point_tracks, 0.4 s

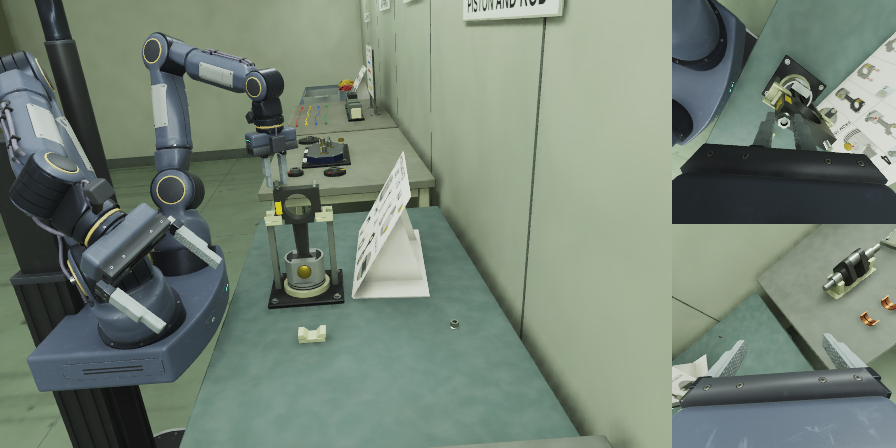R -201 87 648, 79 62 7, -43 61 -66, 110. L -143 -104 1167, 7 92 37, 86 -25 45, 26. Base. Camera 631, -8 -92 -37
0: (111.3, 233.2, 0.640)
1: (213.5, 256.3, 0.691)
2: (151.6, 325.2, 0.605)
10: (269.2, 129.9, 1.122)
11: (284.2, 177.7, 1.177)
12: (266.6, 181.7, 1.156)
base: (0.000, 0.000, 0.000)

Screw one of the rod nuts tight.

10: (269.4, 129.6, 1.122)
11: (279.6, 178.5, 1.171)
12: (271.5, 180.4, 1.162)
base: (0.000, 0.000, 0.001)
